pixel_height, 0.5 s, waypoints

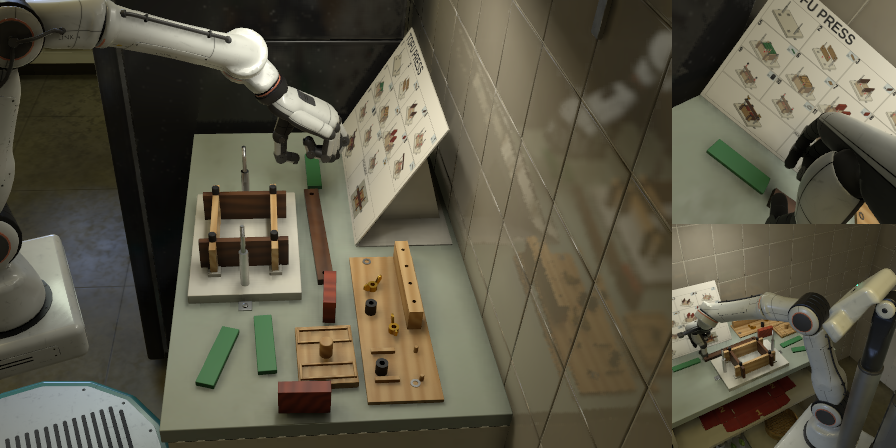R -24 882 1301, -1 100 0, 99 1 16, 24, tips 24 35 155, 24 98 157, 9 62 105, -14 57 94, -30 55 85. Base. Camera 950, 2 62 78, 100 -3 0

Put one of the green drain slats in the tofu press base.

R313178016500509499501t500499500i499500500m500499499r500500500l500500500 B500500500
